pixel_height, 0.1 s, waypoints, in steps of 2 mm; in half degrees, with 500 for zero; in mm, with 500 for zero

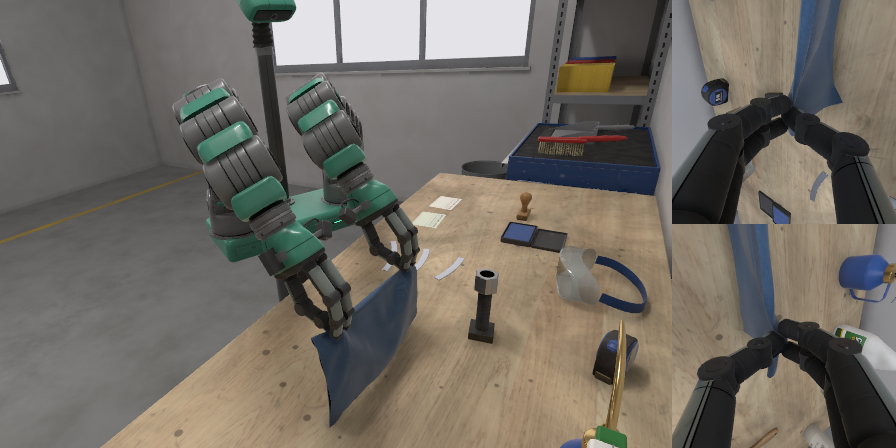R -23 346 446, 47 82 -34, 66 -57 -48, 0, tips 0 -8 146, 12 3 147, -12 4 147. L 95 347 609, 46 82 -34, -66 57 48, 0, tips 0 7 146, 12 -2 147, -12 -3 147. Camera 1400, -3 41 91, 100 6 0

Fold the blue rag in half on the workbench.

R334323526500500500500t500514494i500489495m500488494 L403260526500500500500t500487493i500510495m500511495
